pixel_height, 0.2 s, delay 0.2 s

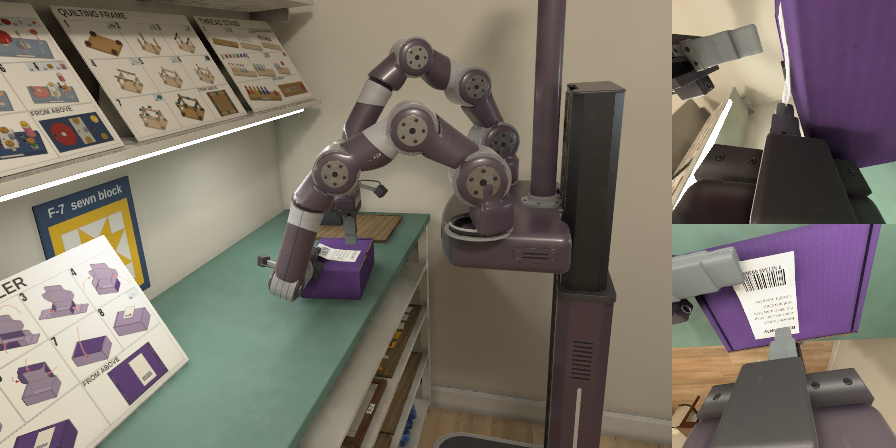R 6 446 1234, 1 100 2, 20 -2 98, 0. L -92 465 1211, 21 7 97, -40 92 2, 0. Base. Camera 561, -2 31 95, 100 8 0

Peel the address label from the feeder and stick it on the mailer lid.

R350248093499500501501 L313251096500500500500 B500500500
